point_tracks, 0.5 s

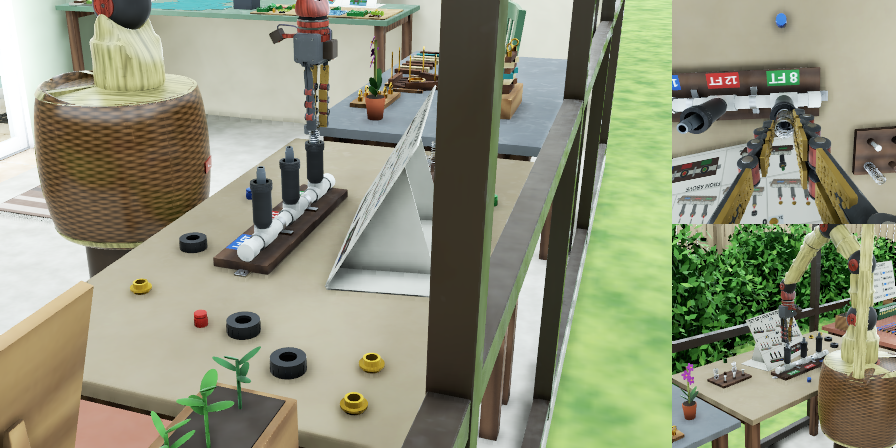R -44 -218 1666, 1 92 39, 35 -36 86, 22. Base. Camera 633, -1 -92 -38
0: (312.6, 59.7, 1.620)
1: (309.7, 120.3, 1.648)
2: (317.4, 115.2, 1.684)
base: (0.000, 0.000, 0.000)

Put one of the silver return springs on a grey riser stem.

0: (312.9, 74.0, 1.631)
1: (310.6, 133.6, 1.661)
2: (317.2, 129.0, 1.693)
